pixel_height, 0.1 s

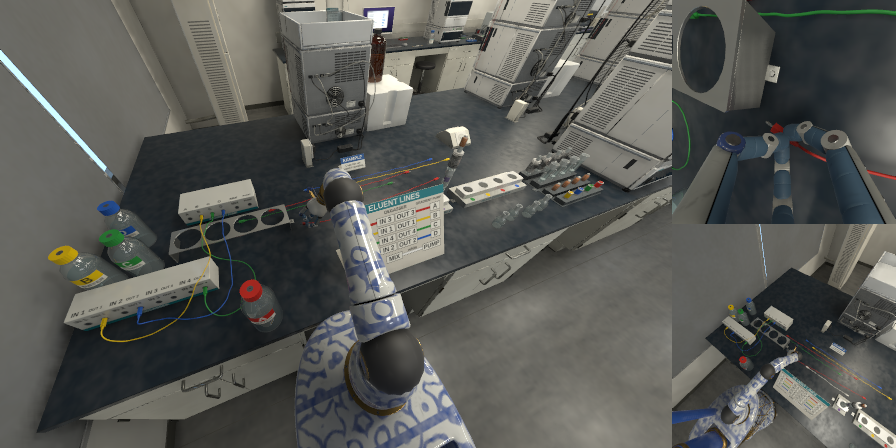R -129 752 671, -50 87 -2, 87 50 5, 0, tips 0 -2 137, 10 2 143, -10 3 143. Base. Camera 797, 0 75 66, 100 0 0

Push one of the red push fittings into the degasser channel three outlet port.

R305215082500504506520t500511493i470487474m529486474 B500500500
